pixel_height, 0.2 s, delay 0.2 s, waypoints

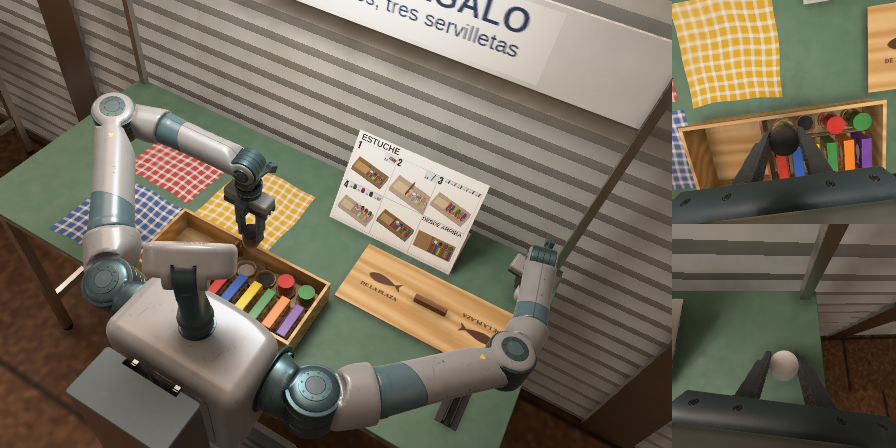R 672 1345 913, 24 93 29, 78 0 -63, 47. L -134 1225 973, -1 100 0, 88 1 -48, 47. Base. Camera 1390, 6 77 64, 100 -8 0

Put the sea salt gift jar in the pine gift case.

R525288044499500500494 L261246158499501499494 B500500500
